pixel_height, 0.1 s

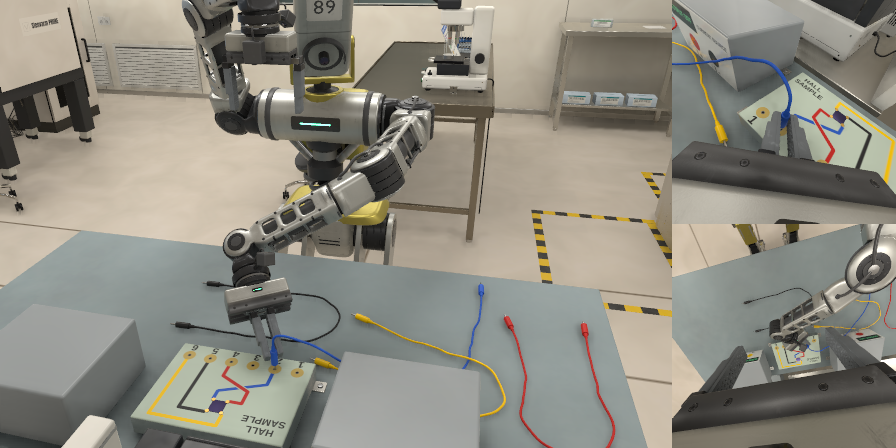R -128 255 948, 0 100 0, 97 0 -24, 110. L -119 616 719, 31 50 -81, -93 0 -36, 11. Base. Camera 684, -1 46 89, 100 2 0

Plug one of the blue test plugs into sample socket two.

R265103429 L272353061500500500489 B500500500
